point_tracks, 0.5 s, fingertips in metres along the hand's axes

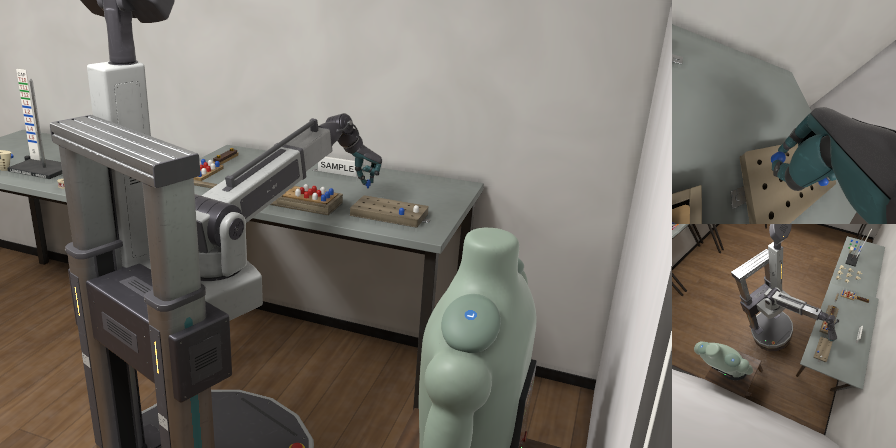R 105 -145 2335, -1 92 40, 93 -14 35, 0, tips 15 36 122, 16 62 122, 7 31 74, -8 28 67, -17 30 58. Base. Camera 1673, 2 -92 -40
0: (367.8, 144.4, 2.287)
1: (363.9, 179.6, 2.332)
2: (369.4, 178.9, 2.339)
3 thumb: (0.015, 0.036, 0.122)
4 index: (0.016, 0.062, 0.122)
5 middle: (0.007, 0.031, 0.074)
6 ring: (-0.008, 0.028, 0.067)
7 little: (-0.017, 0.030, 0.058)
base: (0.000, 0.000, 0.000)

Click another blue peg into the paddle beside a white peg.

0: (331.5, 140.9, 2.317)
1: (328.4, 175.7, 2.361)
2: (333.9, 175.0, 2.369)
3 thumb: (0.017, 0.051, 0.116)
4 index: (0.019, 0.046, 0.117)
5 middle: (0.007, 0.032, 0.070)
6 ring: (-0.008, 0.029, 0.063)
7 little: (-0.016, 0.030, 0.058)
